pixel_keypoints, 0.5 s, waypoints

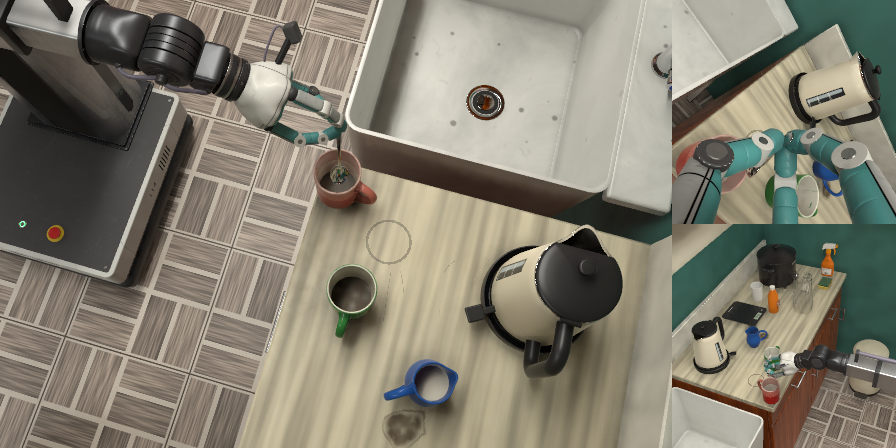R -2 -143 908, 84 31 44, 2 80 -60, 0, tips 0 -8 146, 6 5 146, -5 5 146. Camera 1074, -1 -25 -97

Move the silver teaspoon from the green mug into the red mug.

R421283506495325505495339506t500512493i489492492m511492493
